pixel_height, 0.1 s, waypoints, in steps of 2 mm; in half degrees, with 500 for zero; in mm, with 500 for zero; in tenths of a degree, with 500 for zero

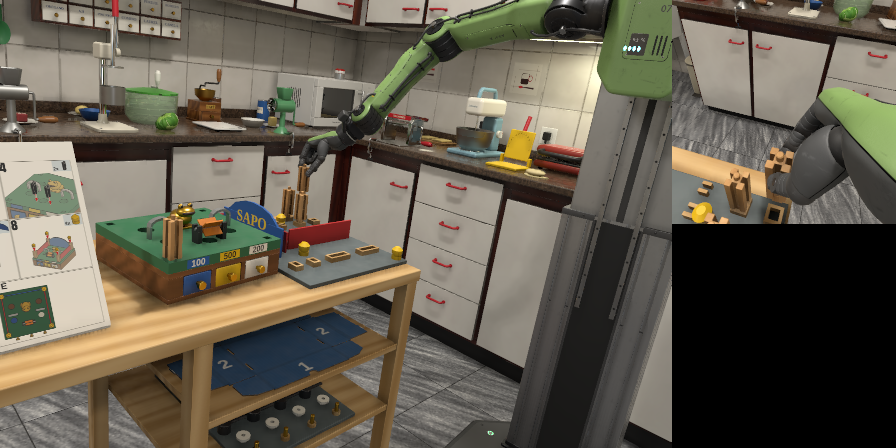R -54 278 1447, -37 88 -29, -67 -4 74, 7, tips 15 31 124, 15 61 125, 7 45 63, -10 42 56. Base. Camera 1225, 3 28 96, 99 -12 0

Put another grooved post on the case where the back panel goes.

R302155494526510516493t504528489i506473487m500500500r500500500 B500500500
